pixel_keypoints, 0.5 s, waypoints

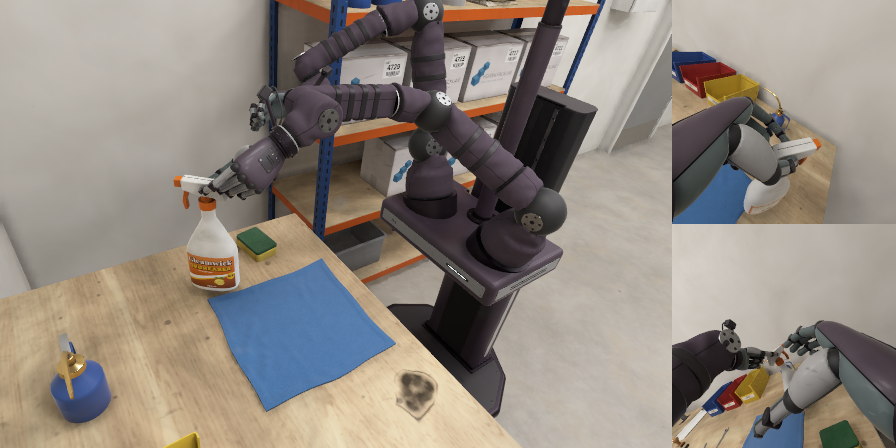R -109 -225 1002, 15 76 -63, -90 -16 -40, 114, tips 15 -24 137, 21 109 141, 4 109 141, -13 110 136, -28 111 118. L -242 -76 829, -84 37 41, 14 -57 81, 6, tips 15 -28 139, 16 -60 140, 7 -37 66, -9 -37 58, -23 -35 52. Camera 737, 10 -80 -59

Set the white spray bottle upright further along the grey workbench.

R448308500479363500424342500 L406377572368407577363413584t507465485i504537480m500500500r500501500l500500500
